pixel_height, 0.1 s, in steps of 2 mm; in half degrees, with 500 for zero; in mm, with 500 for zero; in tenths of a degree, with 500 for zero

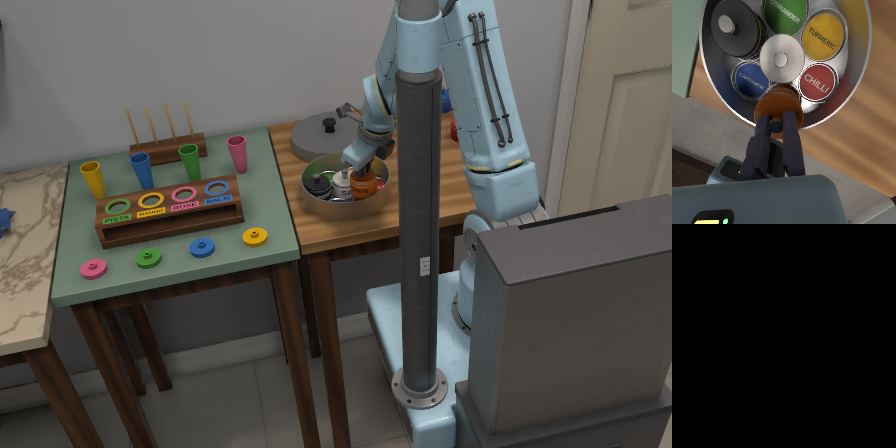R -4 840 1211, -24 96 18, 59 0 80, 14. Base. Camera 1798, -5 63 77, 100 8 0

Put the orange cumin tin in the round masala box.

R365175467500500500486 B500500500
